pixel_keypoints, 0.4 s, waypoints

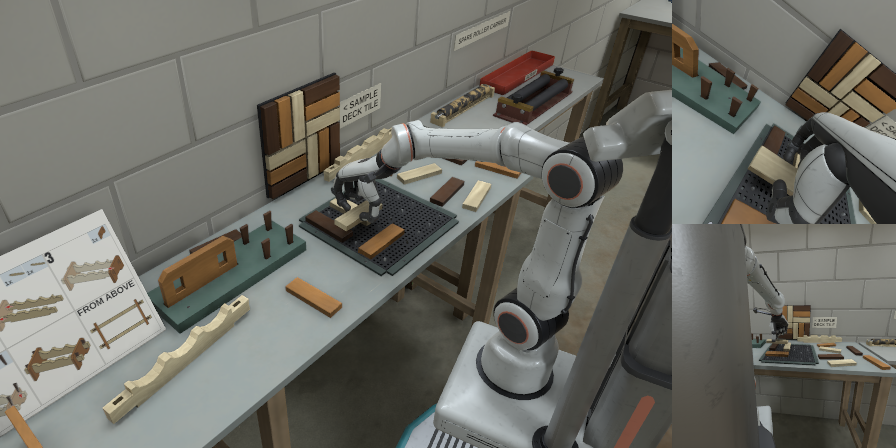R 49 -25 1441, -2 81 58, -71 -42 56, 22, tips 24 34 156, 24 91 157, 9 64 90, -14 61 80, -31 59 73. Base. Camera 1787, -1 -79 -61

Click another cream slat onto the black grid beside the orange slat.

R531442507532503509524497503t501514496i502487494m500500500r500500500l500500500 B500500500
